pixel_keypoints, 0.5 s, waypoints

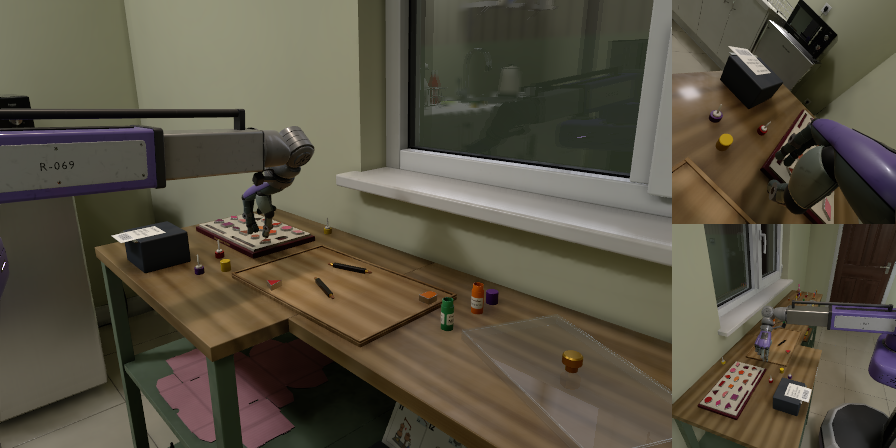R -176 13 1185, 1 95 33, -74 -21 64, 27, tips 15 26 123, 24 68 123, 6 68 123, -9 31 78, -19 32 70. Base. Camera 429, -3 -96 -29

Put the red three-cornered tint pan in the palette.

R430472356440561362426555359t500500500i500500500m500500500r500500500l500500500
